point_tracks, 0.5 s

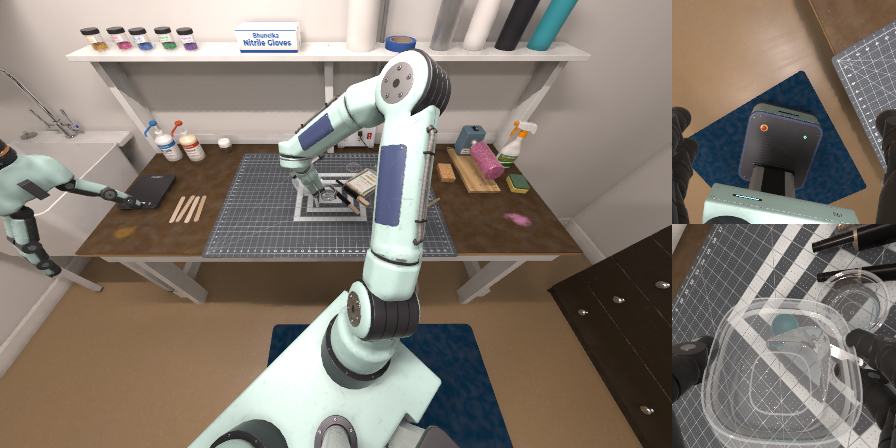R -106 -184 914, 4 5 100, 54 84 -6, 105, tips 0 -67 177, 15 63 178, -15 58 178. L -519 15 479, 0 61 79, 45 -70 55, 152, tips 0 92 177, 15 -91 178, -15 -91 178. Camera 1507, 0 -61 -79
0: (303.9, 169.4, 0.794)
1: (301.0, 165.3, 0.917)
2: (317.2, 190.5, 0.910)
3: (0.000, -0.067, 0.177)
4: (0.015, 0.063, 0.178)
5: (-0.015, 0.058, 0.178)
10: (32.3, 189.0, 0.385)
11: (130.6, 203.6, 0.526)
12: (45.7, 262.3, 0.432)
13: (0.000, 0.092, 0.177)
14: (0.015, -0.091, 0.178)
15: (-0.015, -0.091, 0.178)

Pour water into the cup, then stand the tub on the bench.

0: (309.8, 167.5, 0.788)
1: (304.2, 164.2, 0.907)
2: (316.7, 188.3, 0.907)
3: (0.000, -0.043, 0.176)
4: (0.015, 0.042, 0.177)
5: (-0.015, 0.040, 0.177)
10: (32.2, 189.0, 0.384)
11: (130.6, 203.6, 0.526)
12: (45.7, 262.3, 0.432)
